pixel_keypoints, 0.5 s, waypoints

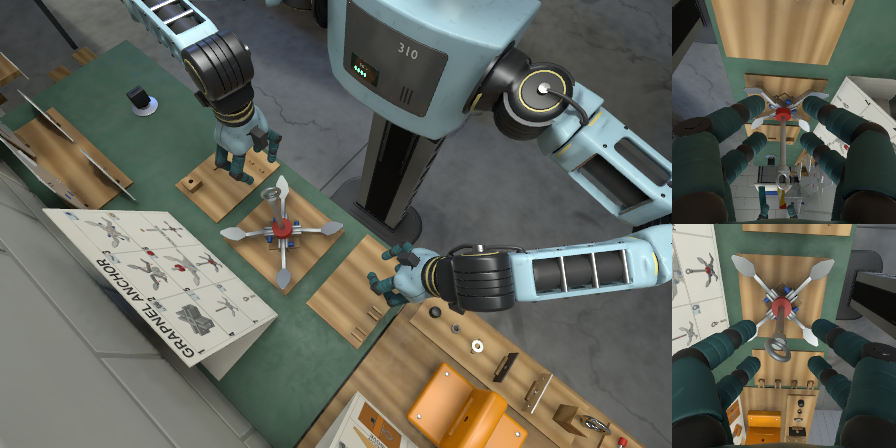R -156 -116 632, -3 39 92, 61 -72 33, 44, tips 18 -30 131, 19 30 131, -19 30 131, -19 -30 131. L 95 90 621, -40 9 91, -58 74 -33, 30, tips 18 23 131, 19 -23 131, -19 -24 131, -19 23 131. Base. Camera 843, 3 -38 -92

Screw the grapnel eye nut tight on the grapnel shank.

R371301552378386544403352544t500500500i500500500m500500500r500500500 L592576500542589499558553501i500500500m500500500r500500500 B500500500
